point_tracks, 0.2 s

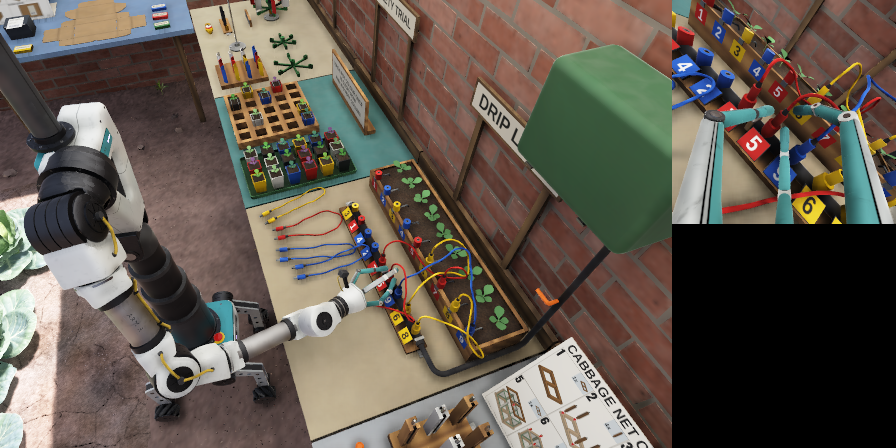R 166 150 1251, 74 -36 57, 67 50 -55, 33, tips 0 -24 199, 20 11 199, -19 12 199. Base. Camera 1156, -1 -62 -79
0: (362.2, 290.6, 1.182)
1: (383.7, 267.6, 1.265)
2: (396.8, 277.6, 1.236)
3: (0.000, -0.024, 0.199)
4: (0.020, 0.011, 0.199)
5: (-0.019, 0.012, 0.199)
base: (0.000, 0.000, 0.000)

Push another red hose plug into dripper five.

0: (360.8, 291.4, 1.179)
1: (382.4, 268.2, 1.262)
2: (395.6, 278.4, 1.233)
5: (-0.020, 0.012, 0.200)
